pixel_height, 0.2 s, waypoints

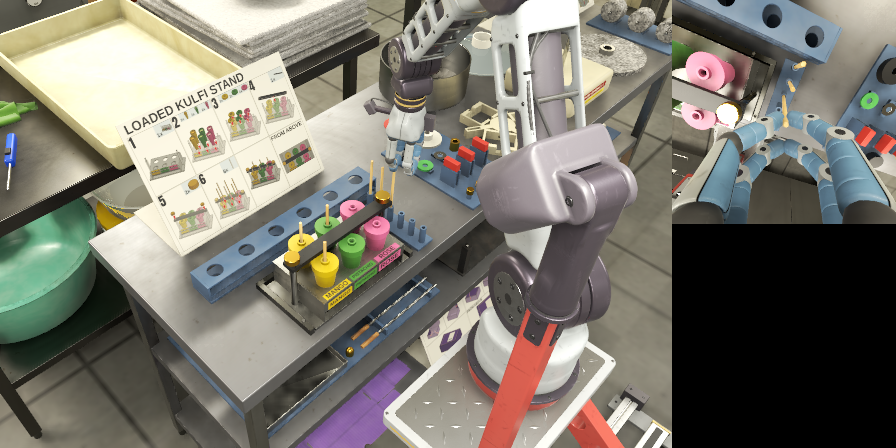R 142 821 1008, 0 100 0, 38 0 93, 0, tips 18 -6 146, 18 10 147, -18 5 146, -18 -6 146. Camera 992, 0 70 71, 100 0 0

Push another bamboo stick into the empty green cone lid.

R403152207500500500499t500511495i500483492m500486493r500514493
